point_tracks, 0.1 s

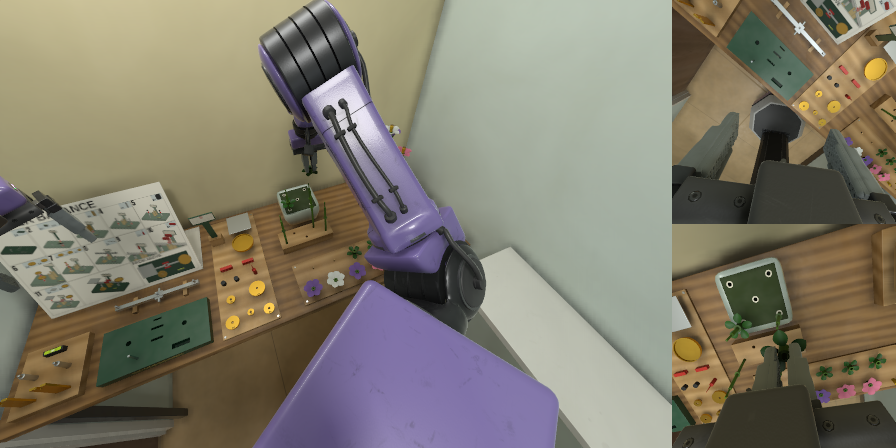R -80 -178 749, -2 55 83, 95 -25 19, 13. L -443 49 373, 0 61 79, 57 -65 50, 94. Base. Head -55 52. Camera 730, 0 -61 -79
0: (305.9, 131.5, 0.649)
1: (303.8, 166.3, 0.746)
2: (314.0, 164.1, 0.752)
10: (-51.4, 201.8, 0.279)
11: (87.0, 230.5, 0.402)
12: (-0.3, 283.7, 0.345)
base: (0.000, 0.000, 0.000)
head: (-0.958, 0.911)

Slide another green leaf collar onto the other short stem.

0: (302.3, 132.5, 0.661)
1: (301.2, 166.3, 0.758)
2: (309.8, 164.5, 0.764)
10: (-52.1, 201.9, 0.278)
11: (86.7, 230.6, 0.401)
12: (-0.7, 283.9, 0.344)
head: (-0.956, 0.911)
